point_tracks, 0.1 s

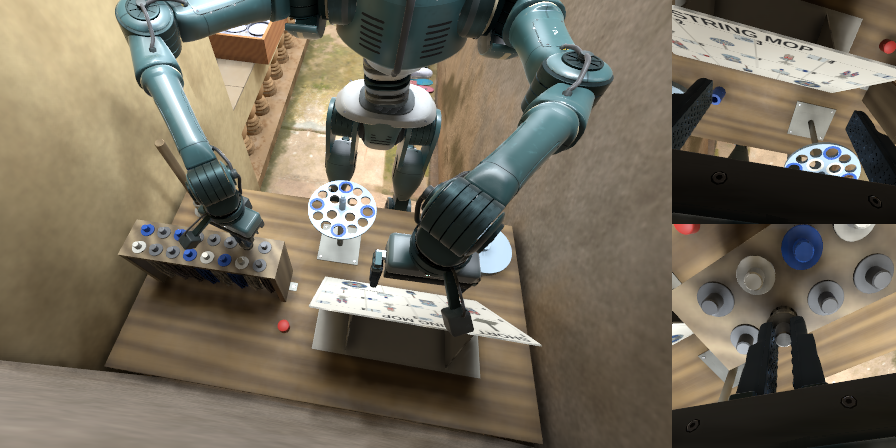R -202 33 679, -1 47 88, -91 -38 19, 12. L 121 95 485, -1 49 87, -99 -13 6, 110. Base. Camera 841, 2 -49 -87
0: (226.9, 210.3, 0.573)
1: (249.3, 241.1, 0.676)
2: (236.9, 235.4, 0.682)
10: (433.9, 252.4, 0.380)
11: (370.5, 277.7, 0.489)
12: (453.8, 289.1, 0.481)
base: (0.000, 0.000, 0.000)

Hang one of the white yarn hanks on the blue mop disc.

0: (219.0, 196.2, 0.532)
1: (241.7, 230.0, 0.636)
2: (233.4, 226.3, 0.639)
10: (434.0, 252.2, 0.380)
11: (370.6, 277.6, 0.489)
12: (453.9, 289.0, 0.481)
